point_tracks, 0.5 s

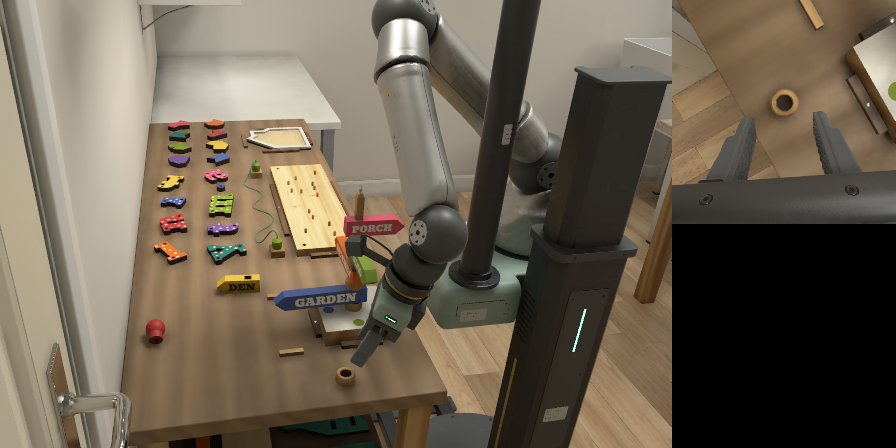R 41 182 937, -42 75 51, 22 -46 86, 47. Base. Camera 679, 4 -88 -48
0: (400.2, 288.3, 0.876)
1: (358.1, 358.9, 0.908)
2: (366.2, 331.0, 0.966)
base: (0.000, 0.000, 0.000)

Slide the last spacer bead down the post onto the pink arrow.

0: (392.9, 297.1, 0.886)
1: (351.5, 366.7, 0.918)
2: (359.8, 338.6, 0.975)
